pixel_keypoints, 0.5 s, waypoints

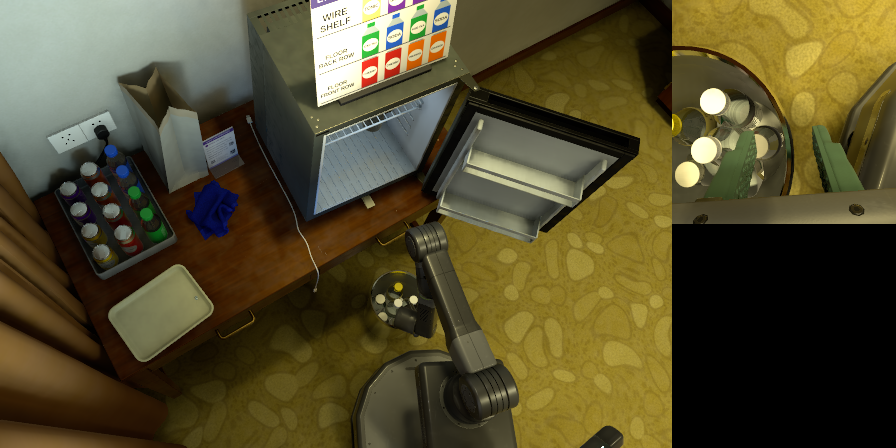R 301 353 2083, 31 17 94, 46 84 -30, 44. Base. Camera 2343, 9 -38 -92

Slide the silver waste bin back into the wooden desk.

R574646519 B500500500
